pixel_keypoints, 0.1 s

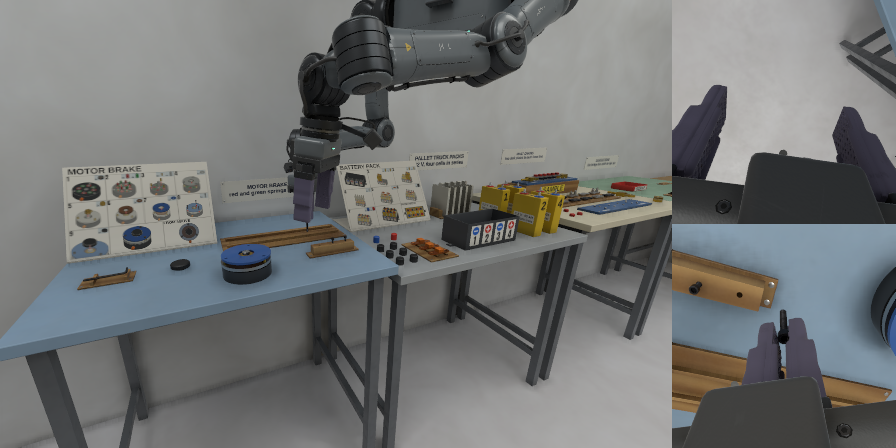R -87 -25 922, 0 95 31, -64 24 -73, 9. L -40 -30 563, -11 93 35, 33 -30 90, 82. Base. Camera 1238, 0 -95 -31

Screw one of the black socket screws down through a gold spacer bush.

R454429460459490457453492465 L483372500 B500500500
